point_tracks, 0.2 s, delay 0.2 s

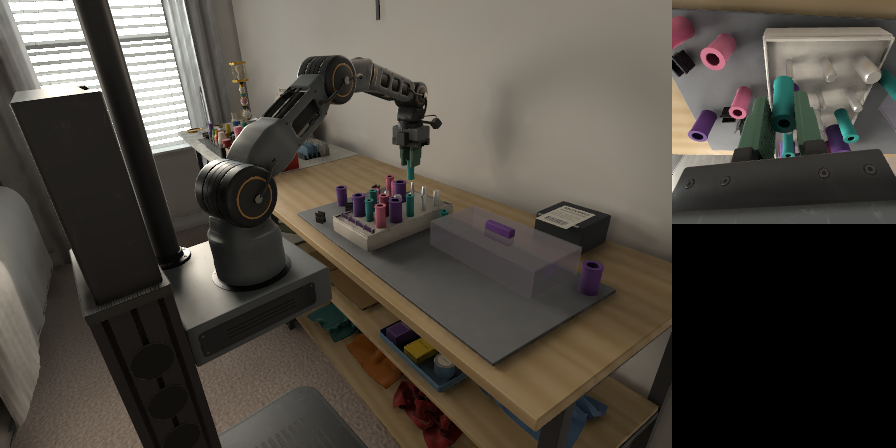R 220 -185 1163, 8 90 43, 67 27 -69, 22. Base. Camera 510, -8 -90 -43
0: (409.7, 119.0, 1.112)
1: (404.0, 159.1, 1.178)
2: (415.4, 161.3, 1.149)
base: (0.000, 0.000, 0.000)

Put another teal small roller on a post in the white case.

0: (411.7, 119.8, 1.109)
1: (406.8, 160.1, 1.173)
2: (416.7, 162.0, 1.148)
